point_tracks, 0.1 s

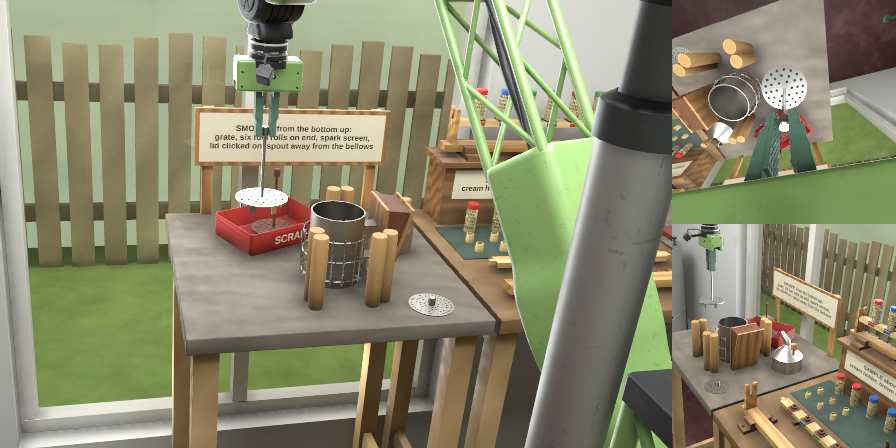R -125 -151 1352, -8 92 39, -96 3 -27, 13. Base. Camera 681, 9 -92 -39
0: (267.0, 68.5, 1.305)
1: (273.0, 136.6, 1.356)
2: (254.6, 136.6, 1.347)
base: (0.000, 0.000, 0.000)

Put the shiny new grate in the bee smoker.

0: (282.1, 55.8, 1.306)
1: (284.0, 124.4, 1.355)
2: (272.8, 124.3, 1.350)
